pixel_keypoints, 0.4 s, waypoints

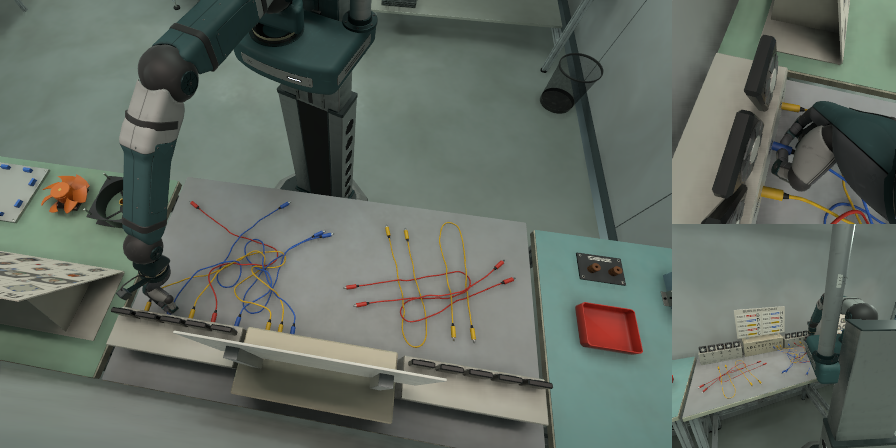R -423 229 897, 39 83 39, -71 0 70, 0, tips 16 35 106, 18 56 109, 6 45 63. Base. Camera 943, -1 -44 -90

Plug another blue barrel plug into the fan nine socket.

R311575502339632496335628503t499495500i500505500m500500499 B500500500
